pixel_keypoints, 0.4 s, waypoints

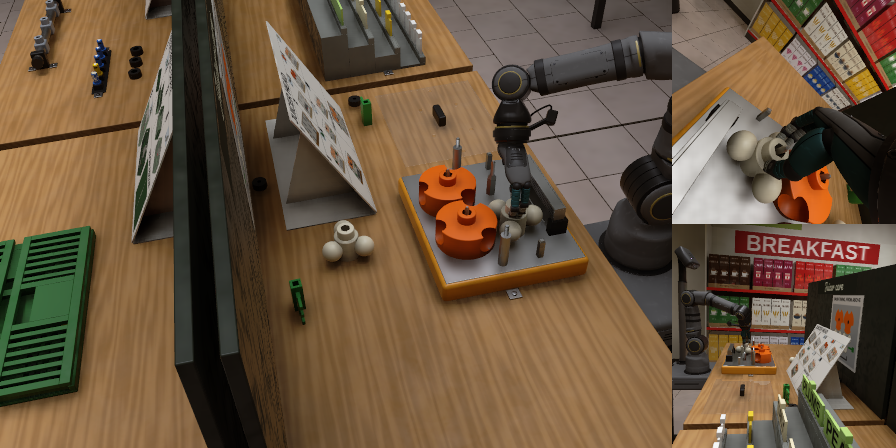R 330 -37 1249, 6 73 68, -6 68 -73, 30, tips 13 17 105, 18 59 106, 3 60 105. Base. Camera 949, -8 -74 -67

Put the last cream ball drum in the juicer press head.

R663358475658423482655460471t500490500i500512500m500512500 B500500500
